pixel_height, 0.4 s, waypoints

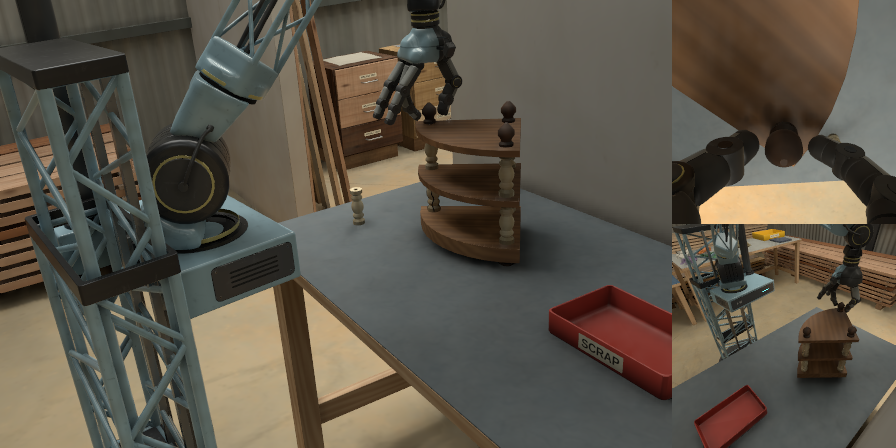R 167 389 1518, 0 100 0, -93 0 -36, 42, tips 0 -34 176, 30 109 169, 0 31 178, -30 109 169. Base. Camera 684, -4 39 92, 99 10 0

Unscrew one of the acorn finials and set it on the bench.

R428107295500591500501t500499500i500515489m500501500r500514488 B500500500
